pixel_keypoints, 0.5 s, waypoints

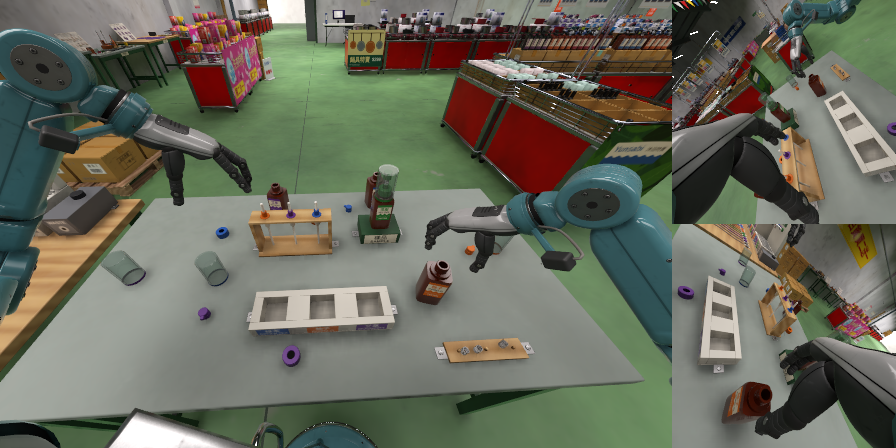R 238 61 459, 0 71 70, -74 -48 48, 76, tips 15 2 125, 24 92 126, 6 92 125. L -227 -60 415, 0 72 70, -92 27 -28, 96, tips 15 12 123, 24 -105 124, 6 -106 125. Base. Head 12 45. Camera 1341, 0 -71 -70

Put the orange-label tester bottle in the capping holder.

R637479521638552548586537488t500500500i500500500m500500500 L347352501i500500500m500500500 B500500500
